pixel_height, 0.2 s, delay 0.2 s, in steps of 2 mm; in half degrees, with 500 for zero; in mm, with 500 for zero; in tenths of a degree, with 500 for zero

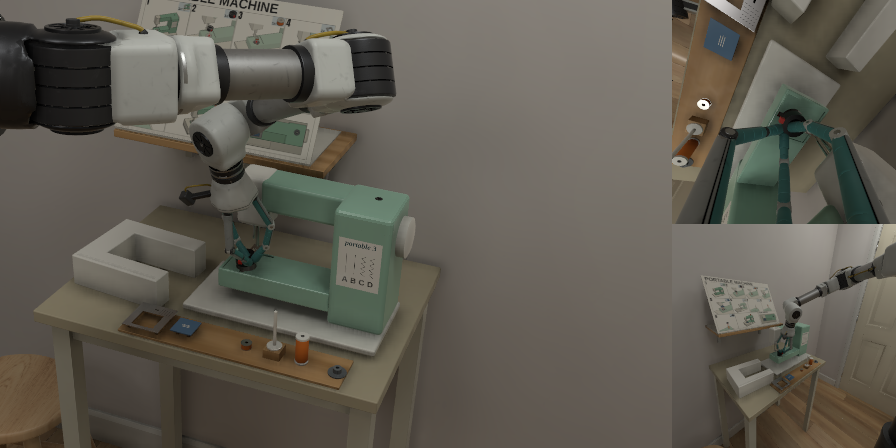R -108 847 1438, 18 96 23, 33 -28 90, 4, tips 0 -7 199, 10 5 200, -6 4 199. Base. Camera 1757, 3 47 88, 100 -6 0

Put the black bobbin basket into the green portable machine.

R250257455501500500496t500508497i484489493m513497495 B500500500
